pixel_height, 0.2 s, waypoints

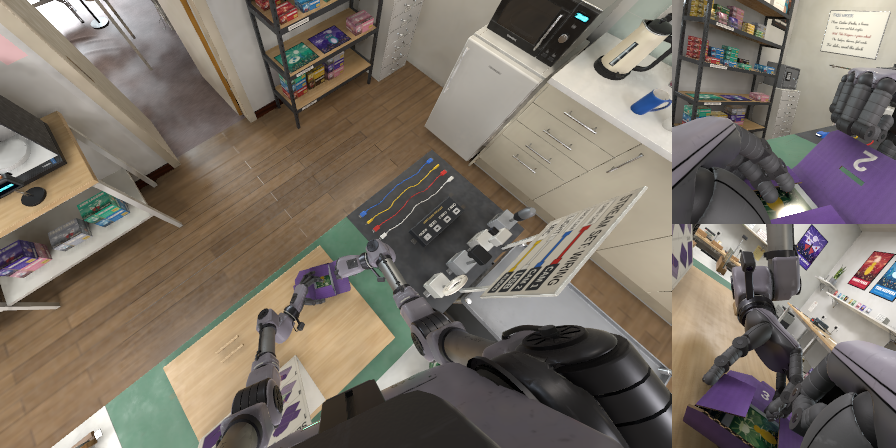R 12 949 106, -37 92 -10, -89 -38 -24, 9, tips 15 17 108, 22 42 64, 5 40 64, -11 38 59, -27 36 54. L -64 980 54, 77 59 25, 14 23 -96, 67, tips 15 2 125, 23 -80 125, 5 -81 125, -17 -117 115, -34 -76 109. Base. Camera 1026, 0 94 33, 100 0 0

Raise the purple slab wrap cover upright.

R332276092497500512499t499501500i500500500m500500500r500499501l500499500 L320288046500501500499t500498500i500500500m500500500r500499500l500500500 B500500500
